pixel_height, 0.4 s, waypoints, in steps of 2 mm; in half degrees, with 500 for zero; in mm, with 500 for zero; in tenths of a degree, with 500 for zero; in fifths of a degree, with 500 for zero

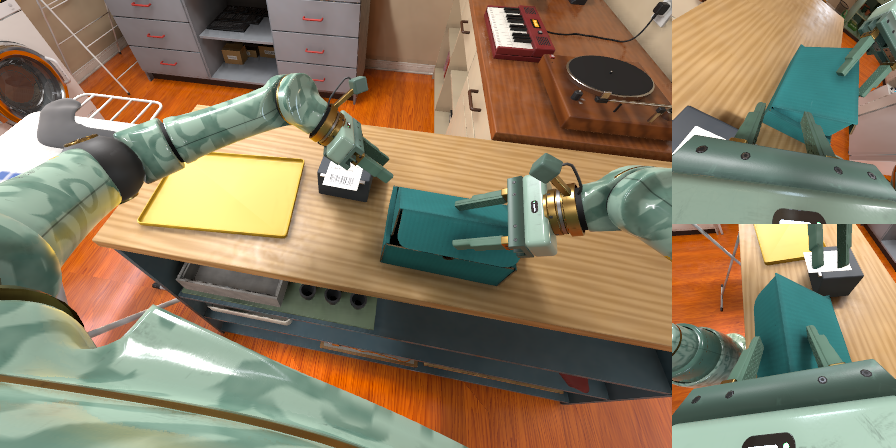R 211 400 273, -70 66 29, 21 -20 96, 61. L 92 405 411, 79 59 -14, -1 -22 -98, 51. Base. Head 22 56. Camera 1384, 0 83 56, 100 0 0

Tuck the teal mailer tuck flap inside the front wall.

R462223492500500500499 L436166472522503537500 B500500500
